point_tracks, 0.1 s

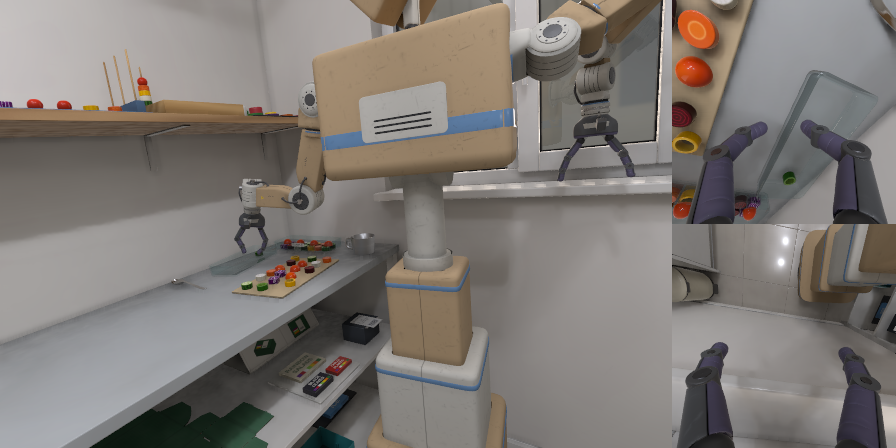R 671 -130 923, 12 98 18, -87 1 49, 126, tips 0 -74 146, 0 74 147. L -313 97 1320, -8 95 31, -100 -7 -6, 38, tips 0 28 146, 0 -27 147. Base. Camera 381, -12 -98 -18
0: (593.9, 125.6, 0.902)
1: (629.0, 170.6, 0.888)
2: (559.9, 175.2, 0.959)
3: (0.000, -0.074, 0.146)
4: (0.000, 0.074, 0.147)
10: (251.1, 218.4, 1.283)
11: (242.8, 248.7, 1.318)
12: (258.7, 249.6, 1.322)
13: (0.000, 0.028, 0.146)
14: (0.000, -0.027, 0.147)
base: (0.000, 0.000, 0.000)

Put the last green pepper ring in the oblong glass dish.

0: (594.0, 125.6, 0.902)
1: (629.1, 170.6, 0.888)
2: (559.9, 175.2, 0.959)
10: (252.3, 220.6, 1.233)
11: (243.5, 253.6, 1.254)
12: (260.0, 254.5, 1.254)
